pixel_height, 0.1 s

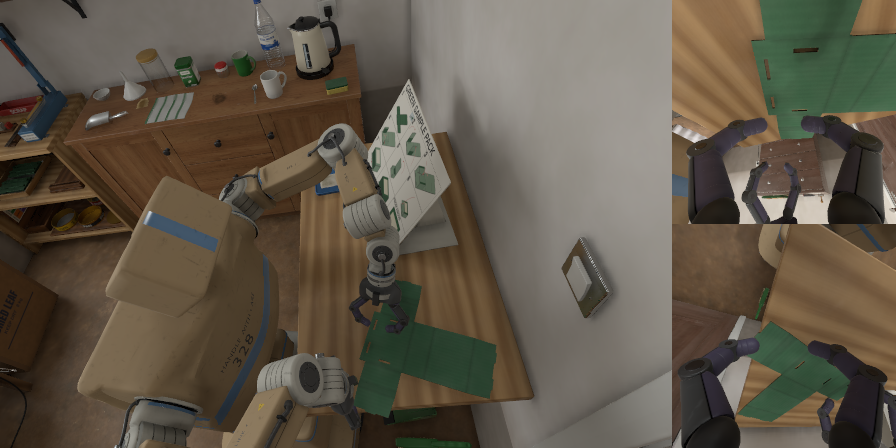R -115 857 202, 3 99 16, -34 -14 93, 52, tips 0 -35 133, 0 34 134. L -41 861 341, -14 92 -38, 94 0 -34, 35, tips 0 26 130, 0 -25 130. Base. Camera 922, -13 79 60, 99 16 0

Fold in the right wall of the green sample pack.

R352395051500500500501t500500500i500501500 L382331047500500500501t500500500i500500500 B500500500
